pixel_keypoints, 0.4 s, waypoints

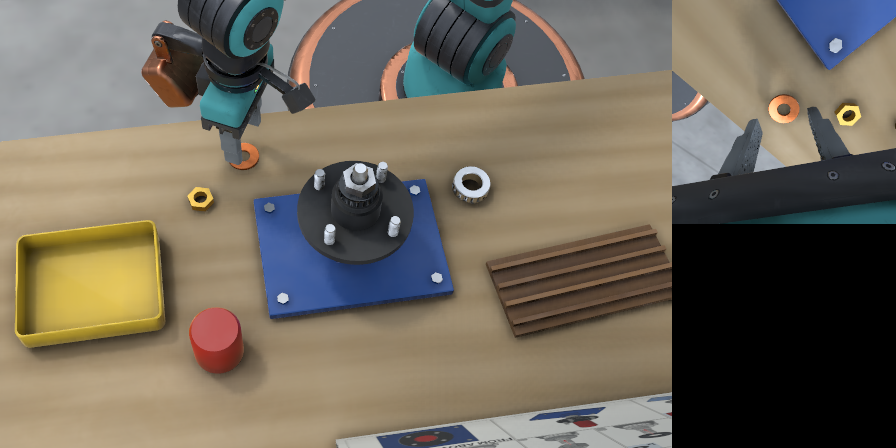R -116 -110 1050, -4 50 87, -32 81 -48, 52. Base. Camera 909, 4 -50 -87

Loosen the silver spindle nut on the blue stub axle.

R431186350458278364409329369
